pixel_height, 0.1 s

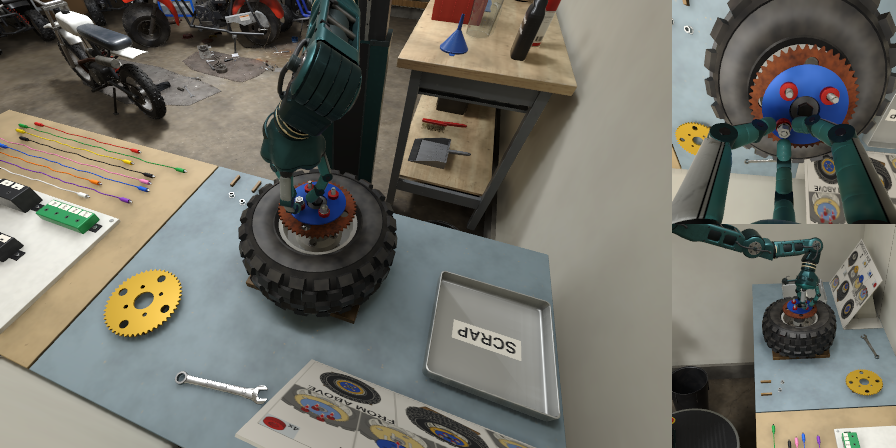R -62 395 389, 0 100 0, 73 0 -69, 23, tips 0 -20 152, 17 10 152, -17 10 152. Base. Camera 615, 1 77 64, 100 -1 0

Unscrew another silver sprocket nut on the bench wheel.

R298196220500499500498t500502500i498499500m502499500 B500500500
